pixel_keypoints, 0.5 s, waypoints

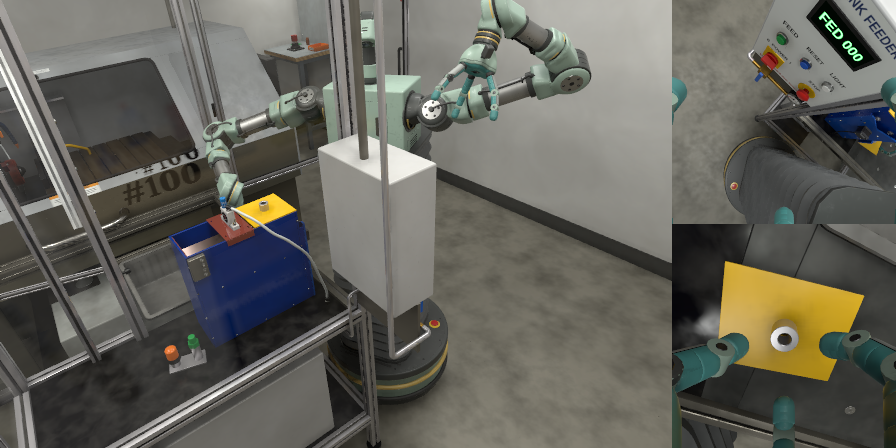R -321 94 1616, 9 84 54, -48 -44 76, 59, tips 0 -37 146, 33 19 146, -33 19 147. L 306 -282 1110, -33 94 11, -85 -25 -45, 142, tips 0 82 147, 71 -41 147, -71 -41 147. Base. Camera 1001, -9 -84 -53

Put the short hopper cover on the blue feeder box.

R405514518415561523410549512t500509499i491495498m510495498 L642255500599307500647344500 B500500500
